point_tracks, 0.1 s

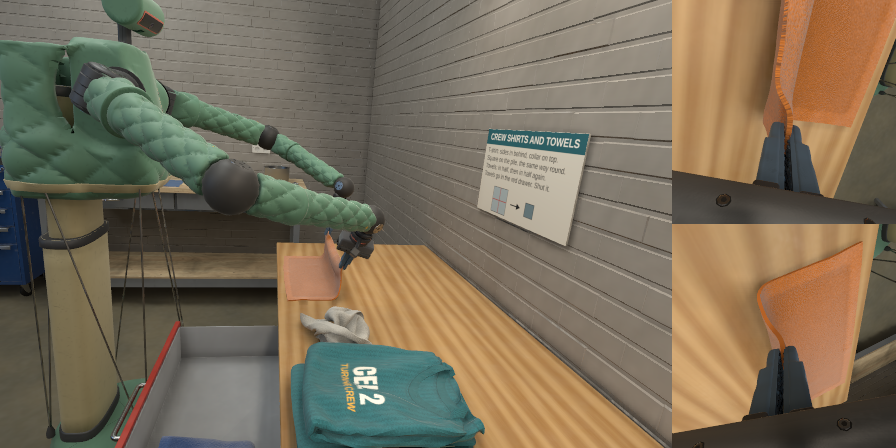R 24 136 1344, -39 72 58, -92 -31 -22, 3. L -36 39 1741, -34 94 11, -93 -31 -22, 3. Base. Camera 1387, 7 -97 -24
0: (357.4, 238.8, 1.275)
1: (345.5, 264.8, 1.347)
2: (339.2, 262.8, 1.342)
10: (336.1, 205.9, 1.728)
11: (324.3, 231.3, 1.738)
12: (329.2, 232.9, 1.743)
base: (0.000, 0.000, 0.000)

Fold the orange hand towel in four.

0: (344.2, 236.8, 1.267)
1: (337.0, 263.6, 1.342)
2: (330.6, 262.4, 1.337)
10: (326.2, 204.1, 1.722)
11: (317.8, 230.7, 1.735)
12: (322.5, 231.6, 1.739)
